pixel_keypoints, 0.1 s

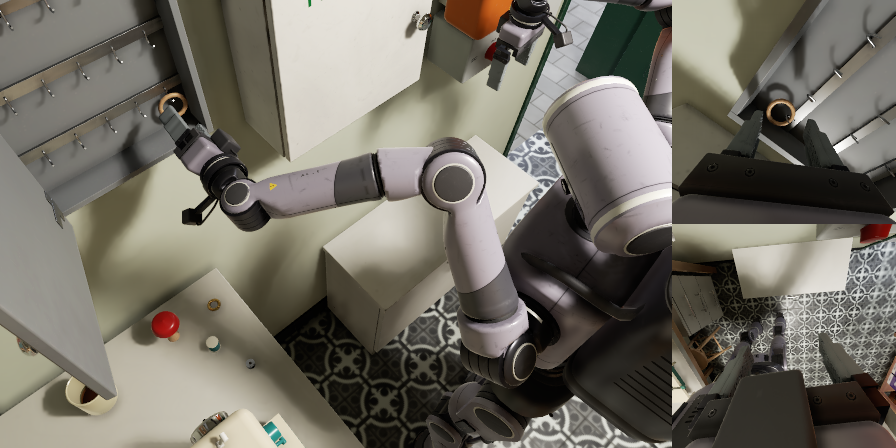R 359 -320 1110, 1 54 84, 69 -61 39, 94. L -248 -160 871, -58 -64 51, -45 -27 -85, 58. Camera 1217, 0 -54 -84

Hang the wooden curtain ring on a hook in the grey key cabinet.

R687195500 L395440474334349456382392494
